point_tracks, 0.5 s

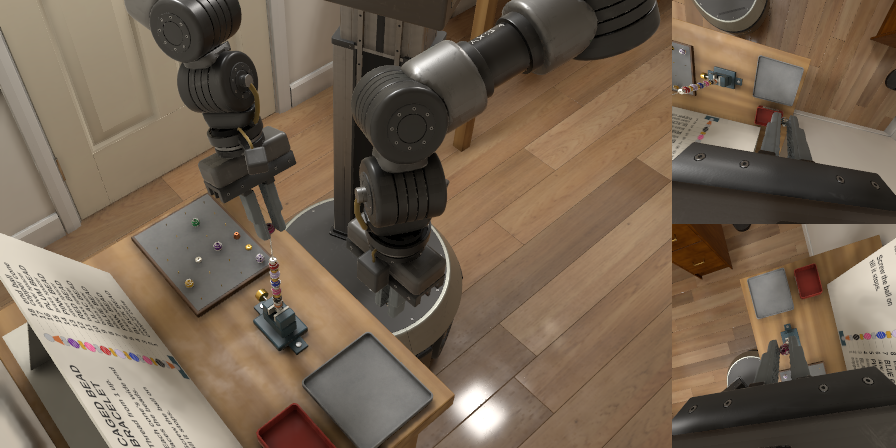R -88 2 1003, 25 82 51, -79 48 -38, 15. L 66 94 911, 0 63 78, 67 58 -46, 11. Base. Camera 1045, 0 -63 -78
0: (240.4, 146.0, 0.942)
1: (279.4, 218.5, 1.009)
2: (258.1, 230.9, 0.996)
10: (395.5, 239.9, 0.817)
11: (398.0, 308.0, 0.904)
12: (380.3, 292.3, 0.918)
base: (0.000, 0.000, 0.000)

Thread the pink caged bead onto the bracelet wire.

0: (240.7, 148.5, 0.946)
1: (277.8, 221.6, 1.012)
2: (260.0, 231.9, 1.001)
10: (395.4, 240.0, 0.817)
11: (394.9, 305.5, 0.906)
12: (383.1, 294.9, 0.916)
